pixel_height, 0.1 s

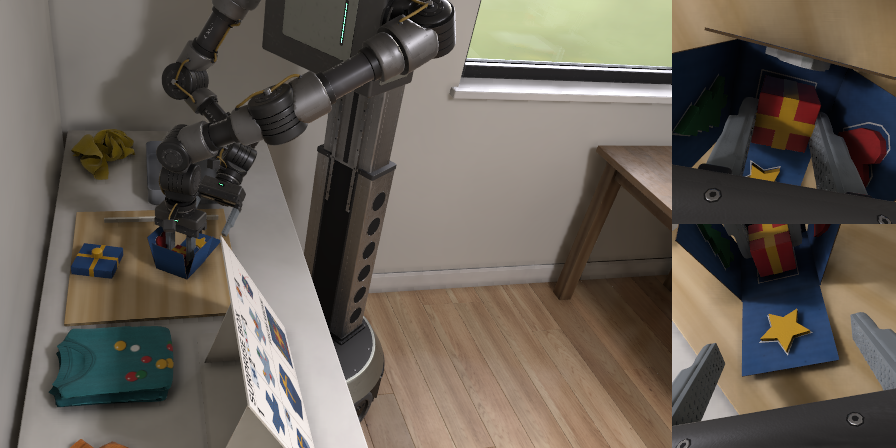R -197 989 1385, -28 57 -77, -94 0 34, 97. L -240 993 1269, 0 100 0, -94 0 33, 39. Base. Camera 1040, 8 56 82, 99 -14 0

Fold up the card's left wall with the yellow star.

R205225048500500500500 L180251047500500500494 B500500500
